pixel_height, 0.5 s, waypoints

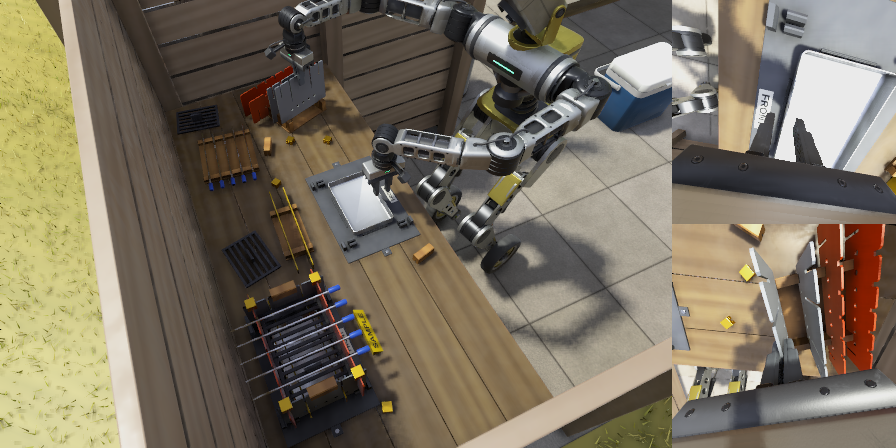R -155 931 1188, 1 100 0, -68 1 74, 3. L 93 1040 817, 0 100 0, -92 0 -40, 26. Base. Camera 1096, -3 83 56, 100 4 0

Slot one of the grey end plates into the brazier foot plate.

R307079222500509501498 L410193116500495500497
